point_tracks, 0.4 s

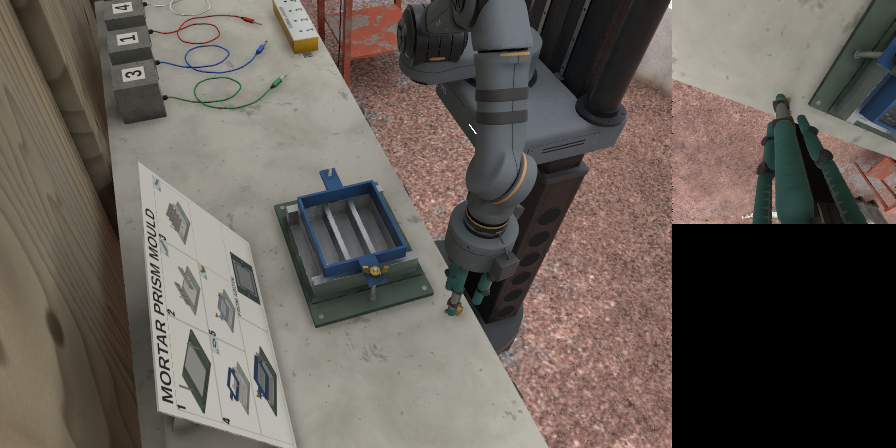R 215 125 982, -1 65 76, -100 -6 3, 44. Base. Camera 894, 1 -64 -77
0: (473.2, 253.3, 0.891)
1: (477.9, 296.4, 0.981)
2: (440.8, 294.1, 0.983)
base: (0.000, 0.000, 0.000)

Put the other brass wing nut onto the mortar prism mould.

0: (472.2, 252.7, 0.894)
1: (470.7, 295.3, 0.985)
2: (446.4, 293.9, 0.986)
